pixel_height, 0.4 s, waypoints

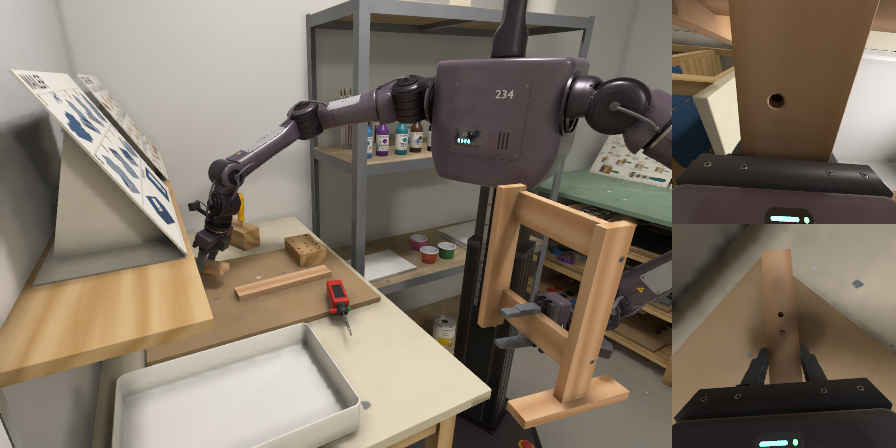R -377 492 978, -40 90 14, 32 0 95, 43. L 328 459 621, -98 -1 -22, 1 -100 1, 59. Base. Camera 574, 0 36 93, 100 1 0

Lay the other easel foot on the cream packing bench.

R204262083500500500490 L495325117500497499490 B491522488
